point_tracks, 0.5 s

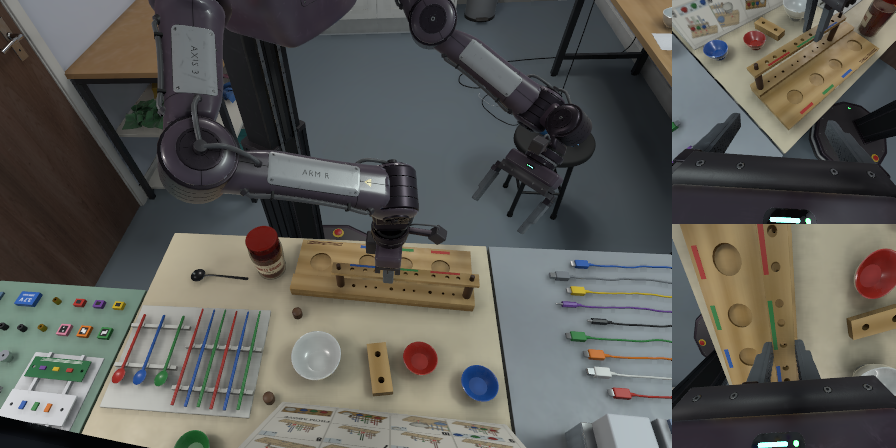R 111 98 851, 8 63 77, -16 77 -62, 27. L 348 -28 859, -51 80 32, -58 -60 55, 110. Base. Camera 831, -9 -63 -77
0: (389.1, 235.0, 0.759)
1: (388.7, 260.6, 0.866)
2: (387.0, 279.4, 0.837)
10: (537.0, 162.3, 0.820)
11: (475.3, 192.9, 0.895)
12: (524.5, 228.6, 0.823)
base: (0.000, 0.000, 0.000)

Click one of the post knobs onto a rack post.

0: (388.8, 235.8, 0.760)
1: (388.7, 258.3, 0.871)
2: (386.5, 283.2, 0.833)
10: (537.3, 162.4, 0.820)
11: (475.5, 193.0, 0.895)
12: (524.8, 228.7, 0.823)
